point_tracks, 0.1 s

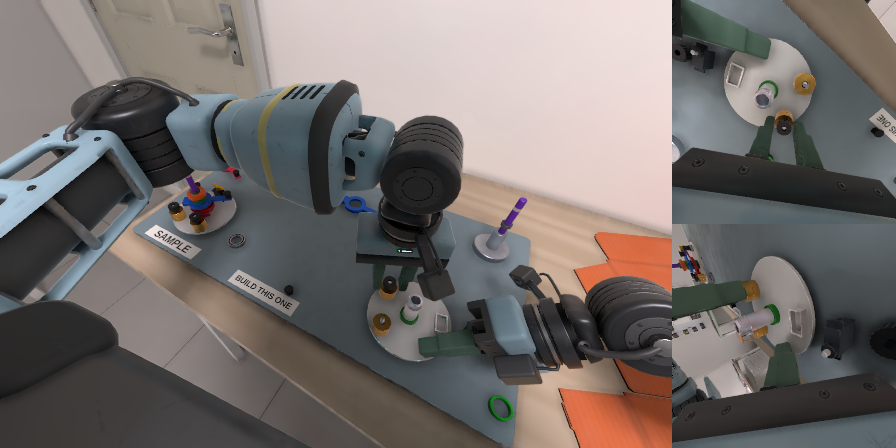R 125 165 365, -77 35 53, 63 59 51, 0. L 82 85 409, 0 68 74, -100 -6 6, 27. Base. Head 22 47. Camera 413, 0 -68 -73
0: (531.8, 333.7, 0.301)
1: (425.1, 343.4, 0.359)
2: (431.8, 348.7, 0.370)
10: (404.2, 226.6, 0.321)
11: (373.5, 278.6, 0.411)
12: (405.3, 280.9, 0.408)
base: (0.000, 0.000, 0.000)
head: (0.386, 0.821)

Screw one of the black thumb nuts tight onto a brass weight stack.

0: (531.2, 333.9, 0.301)
1: (424.8, 343.6, 0.360)
2: (431.7, 349.0, 0.370)
10: (404.1, 226.1, 0.321)
11: (374.2, 282.8, 0.406)
12: (403.9, 276.6, 0.413)
head: (0.383, 0.821)
